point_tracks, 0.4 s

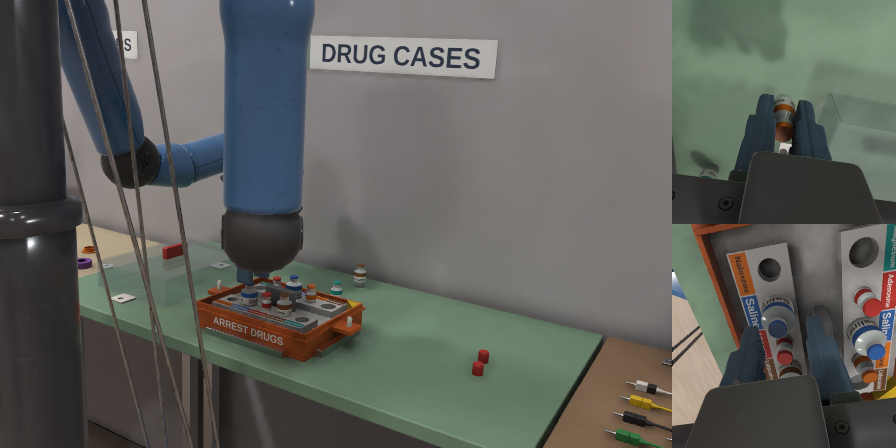R -140 83 1113, -5 97 23, 53 -17 83, 35. L -159 39 1421, -5 97 24, -52 18 -83, 17. Base. Camera 449, 5 -97 -23
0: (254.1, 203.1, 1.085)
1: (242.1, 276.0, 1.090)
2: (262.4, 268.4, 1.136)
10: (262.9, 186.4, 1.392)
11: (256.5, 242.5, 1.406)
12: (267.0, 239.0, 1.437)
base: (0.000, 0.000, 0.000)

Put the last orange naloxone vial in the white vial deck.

0: (301.3, 194.0, 1.121)
1: (288.2, 265.1, 1.124)
2: (308.4, 257.4, 1.175)
10: (252.7, 187.2, 1.278)
11: (246.7, 248.0, 1.293)
12: (256.4, 244.8, 1.319)
